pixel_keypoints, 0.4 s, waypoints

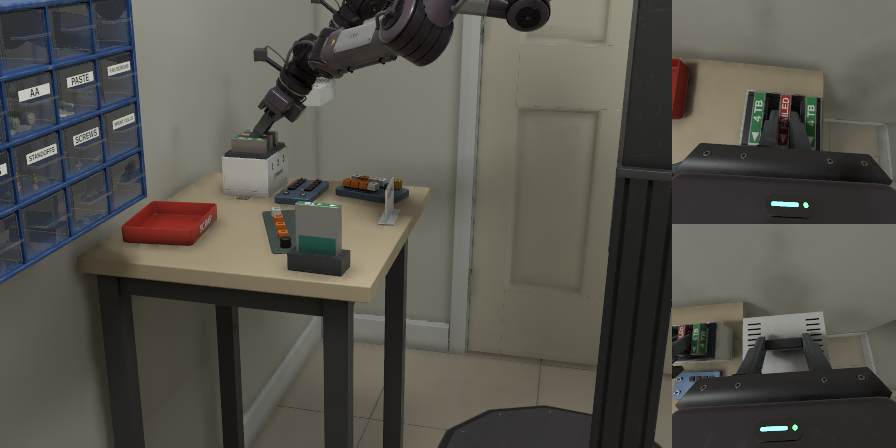R -62 -331 1859, -59 70 41, 27 -31 91, 49. L -161 -176 1690, -58 71 41, 26 -31 91, 14. Base. Camera 484, -1 -95 -32

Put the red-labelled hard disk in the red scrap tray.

R503213500468279502475273497 L448214471417286468413289476 B500500500
